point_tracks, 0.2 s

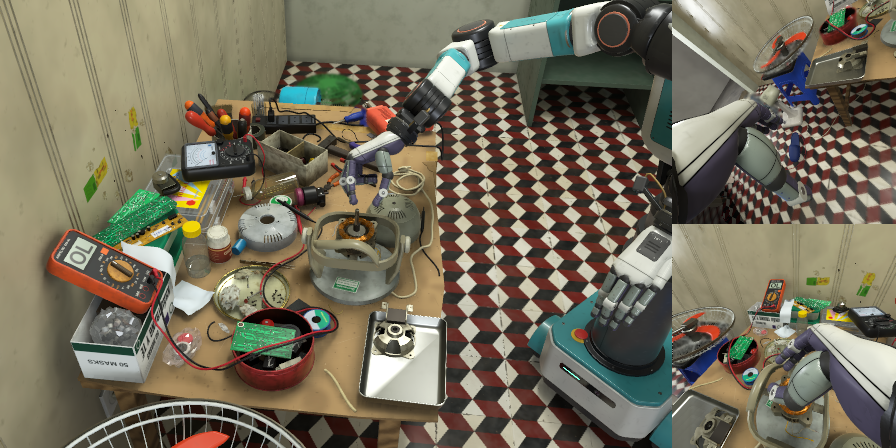R 53 -49 1252, -8 100 -2, -99 -8 9, 28, tips 16 23 122, 24 67 123, 6 66 123, -9 32 78, -18 32 70. L 466 122 1080, 1 76 65, 78 -41 47, 93, tips 15 10 122, 21 -103 119, 4 -105 123, -13 -106 119, -28 -102 98. Camera 976, 0 -76 -64
0: (367.8, 134.9, 1.254)
1: (375.2, 198.4, 1.250)
2: (350.1, 196.5, 1.254)
3: (0.016, 0.023, 0.122)
4: (0.024, 0.067, 0.123)
5: (0.006, 0.066, 0.123)
6: (-0.009, 0.032, 0.078)
7: (-0.018, 0.032, 0.070)
10: (639.9, 243.8, 1.001)
11: (637.9, 281.8, 1.106)
12: (597.9, 313.8, 1.054)
13: (0.015, 0.010, 0.122)
14: (0.021, -0.103, 0.119)
15: (0.004, -0.105, 0.123)
16: (-0.013, -0.106, 0.119)
17: (-0.028, -0.102, 0.098)

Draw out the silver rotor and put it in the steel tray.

0: (363.4, 131.2, 1.285)
1: (369.3, 192.4, 1.269)
2: (347.0, 190.8, 1.273)
3: (0.015, 0.028, 0.122)
4: (0.024, 0.065, 0.123)
5: (0.006, 0.065, 0.123)
6: (-0.009, 0.031, 0.077)
10: (639.9, 243.8, 1.001)
11: (638.0, 281.9, 1.106)
12: (597.9, 313.9, 1.053)
